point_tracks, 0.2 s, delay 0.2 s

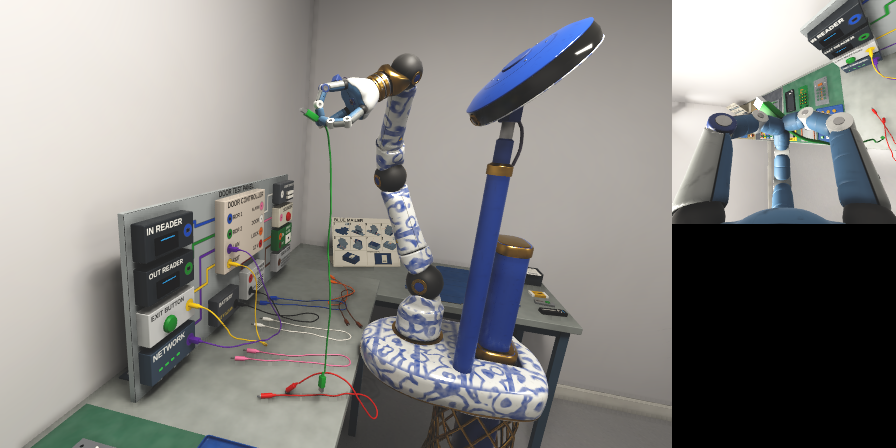R -37 -218 747, -80 54 -27, 40 81 43, 0, tips 0 -8 130, 8 1 134, -8 2 134. Base. Camera 663, 8 -97 -24
0: (361.4, 94.9, 0.780)
1: (315.3, 115.4, 0.743)
2: (319.4, 124.4, 0.752)
3: (0.000, -0.008, 0.130)
4: (0.008, 0.001, 0.134)
5: (-0.008, 0.002, 0.134)
base: (0.000, 0.000, 0.000)

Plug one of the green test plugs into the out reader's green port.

0: (361.4, 84.1, 0.776)
1: (313.7, 100.9, 0.735)
2: (320.0, 115.4, 0.749)
3: (0.000, 0.003, 0.121)
4: (-0.017, -0.009, 0.110)
5: (0.017, -0.009, 0.110)
